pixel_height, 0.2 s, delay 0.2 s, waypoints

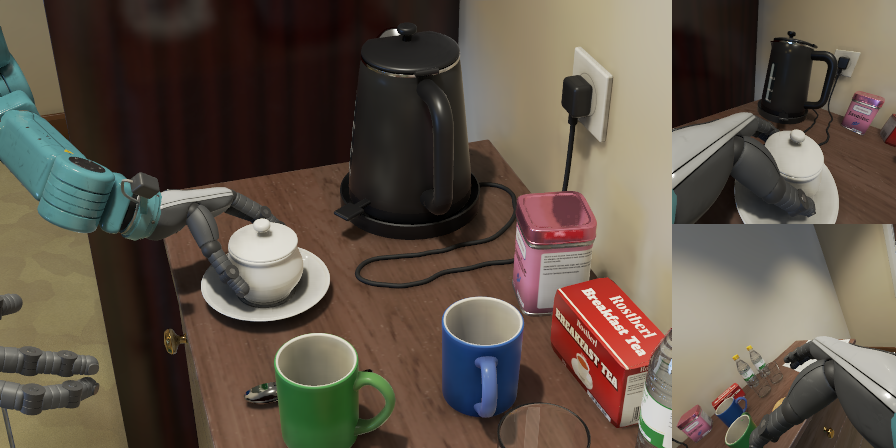R -237 518 641, 72 35 60, 65 -3 -76, 96, tips 15 -12 123, 21 106 124, 4 106 125. L -110 727 1029, 70 64 -33, -43 0 -90, 85, tips 15 5 124, 21 -95 126, 3 -95 126. Camera 774, -2 55 83, 100 3 0

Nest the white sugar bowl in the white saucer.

R041336256 L260258048500500500507t500504499i500495499m500494500
